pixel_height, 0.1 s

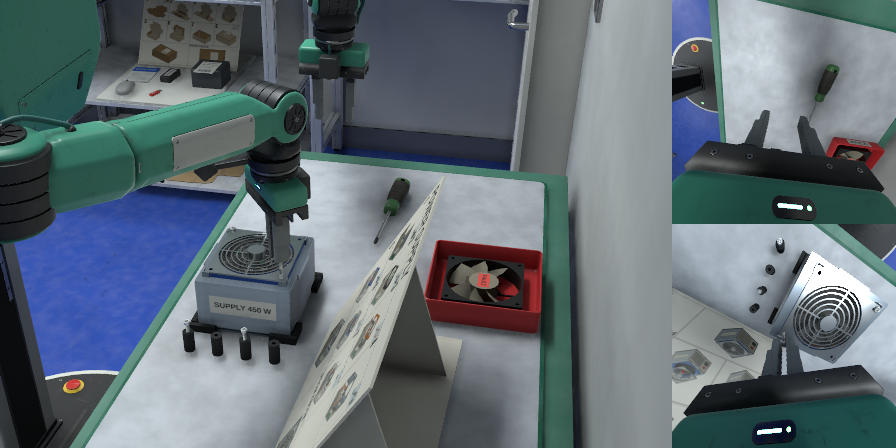R -82 645 1004, 1 100 0, -44 1 90, 8. L -5 596 1366, 0 100 0, 98 0 -22, 42. Base. Camera 795, 0 52 86, 100 0 0

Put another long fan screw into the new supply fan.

R278253144500500500492 L334111198 B500500500
